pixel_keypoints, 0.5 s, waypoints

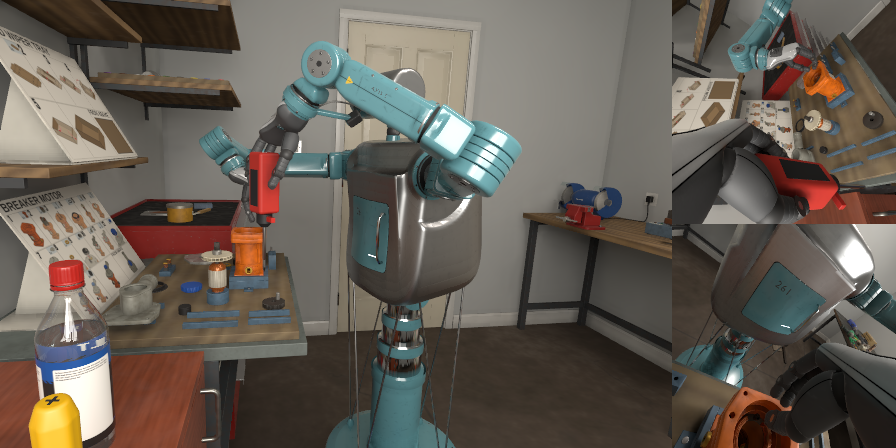R -212 -16 1075, -4 98 19, 99 6 -14, 14, tips 15 33 124, 24 61 126, 6 61 125. L -127 -79 715, -30 95 -4, 64 17 -75, 36, tips 16 -20 124, 21 -71 125, 4 -72 126. Base. Camera 392, 3 -98 -19

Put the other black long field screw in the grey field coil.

R422408574417469581427472563t500500500i500500500m500500500 L448338502435433510423430495t502474493i499519494m500508498 B500500500
